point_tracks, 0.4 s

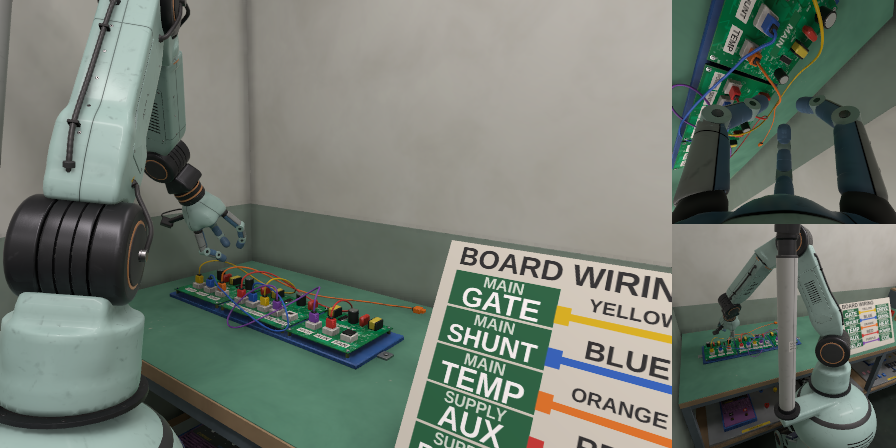R -247 52 1098, 37 72 59, 43 -69 58, 36, tips 0 -29 148, 21 12 147, -21 12 147. Base. Camera 401, 1 -98 -19
0: (199.8, 206.8, 1.028)
1: (220.7, 254.4, 1.082)
2: (234.4, 236.9, 1.114)
3: (0.000, -0.029, 0.148)
4: (0.021, 0.012, 0.147)
5: (-0.021, 0.012, 0.147)
base: (0.000, 0.000, 0.000)

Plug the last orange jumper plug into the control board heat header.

0: (232.5, 198.2, 1.054)
1: (257.9, 246.4, 1.084)
2: (264.6, 233.1, 1.127)
3: (0.000, -0.025, 0.147)
4: (0.021, 0.013, 0.147)
5: (-0.022, 0.013, 0.146)
